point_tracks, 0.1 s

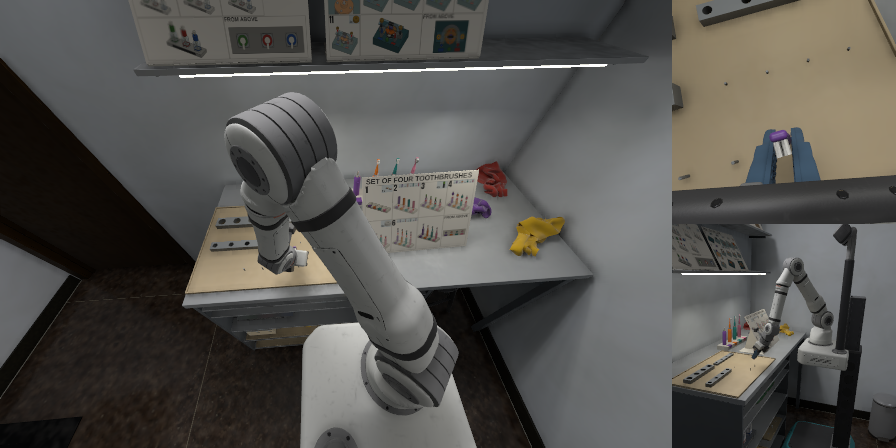R -138 116 791, 7 14 99, 99 10 -8, 13. Base. Camera 759, 0 -63 -77
0: (286.2, 255.9, 0.673)
1: (291.2, 255.3, 0.793)
2: (300.4, 256.4, 0.790)
base: (0.000, 0.000, 0.000)

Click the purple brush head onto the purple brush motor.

0: (290.1, 242.5, 0.679)
1: (296.7, 244.1, 0.799)
2: (302.2, 244.8, 0.797)
